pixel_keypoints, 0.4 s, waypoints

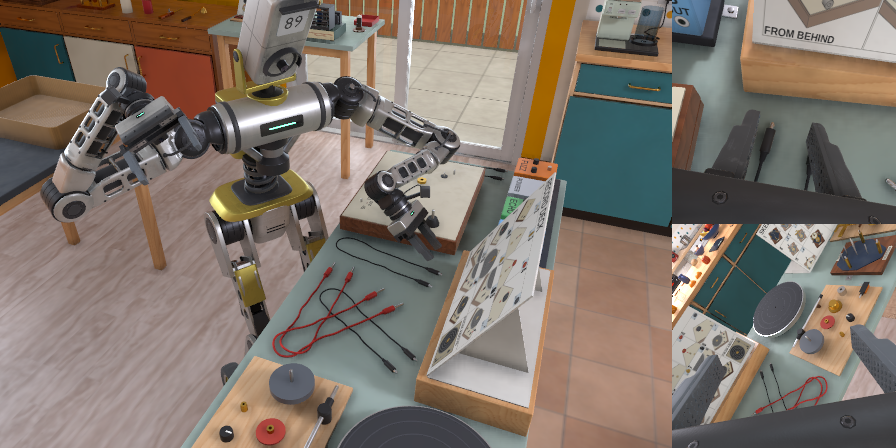R -317 -120 1071, 52 77 -36, -83 55 -3, 110. L 240 65 1411, 63 77 11, -50 51 -70, 42. Base. Camera 948, -1 -82 -58

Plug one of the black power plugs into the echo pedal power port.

R308338500 L564490509590553514597532515
